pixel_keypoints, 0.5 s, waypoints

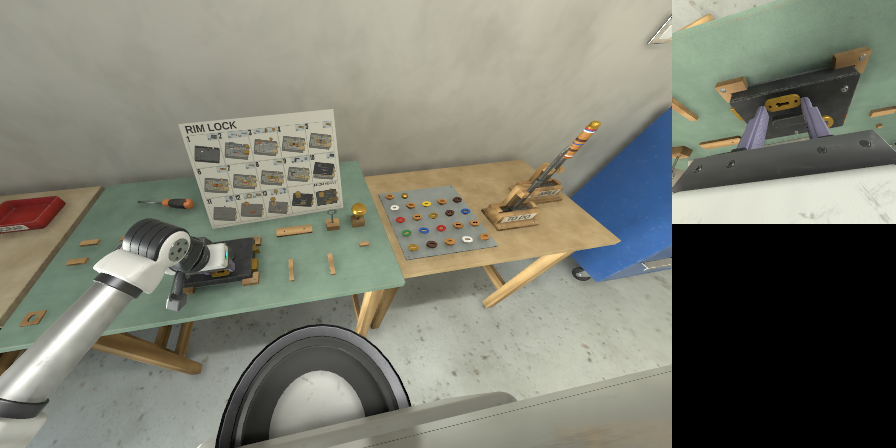R -291 110 558, -6 36 93, -98 13 -12, 46. Base. Head -10 50. Camera 548, 0 -64 -76

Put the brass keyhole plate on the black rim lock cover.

R360550512401562511367569508 B500500500 E500500
